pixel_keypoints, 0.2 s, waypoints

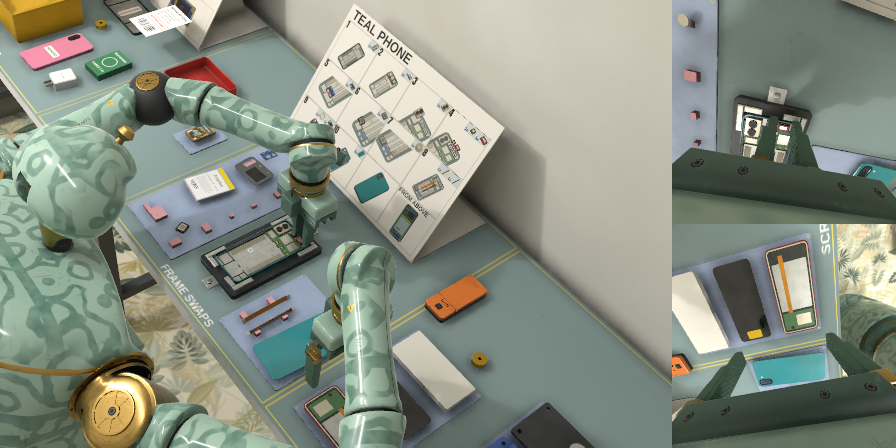R 12 204 1237, -11 67 74, -78 40 -47, 110. L -60 16 1488, -10 68 73, 62 61 -49, 18. Base. Camera 1145, 10 -67 -74

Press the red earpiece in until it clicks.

R517630500540670500473731500 L471441498470516501463505496 B500500500
